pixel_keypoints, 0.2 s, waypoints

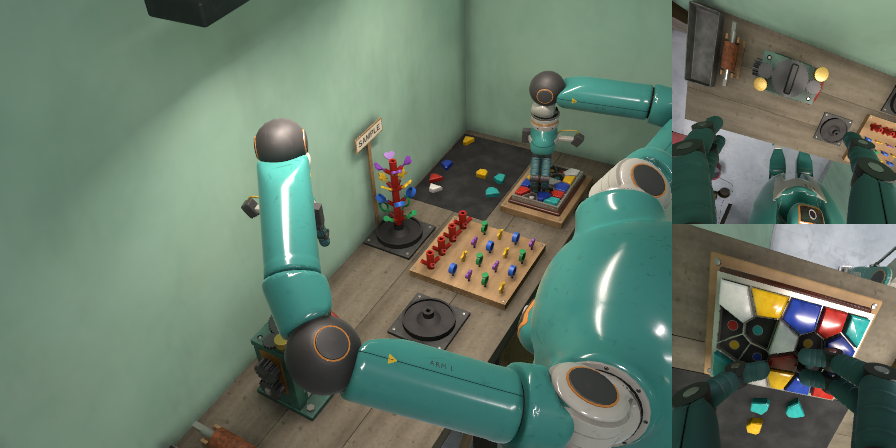R 467 -100 1673, 12 77 62, -30 62 -72, 27, tips 0 -22 129, 12 22 130, -12 22 131. L -44 71 1148, 13 77 63, 34 -63 70, 126, tips 0 75 145, 12 -74 147, -12 -74 147. Base. Camera 1080, -13 -77 -63

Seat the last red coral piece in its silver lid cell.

R699358499698420496696431503t500507500i500494500m500494500 L458477500487521500453615500 B500500500
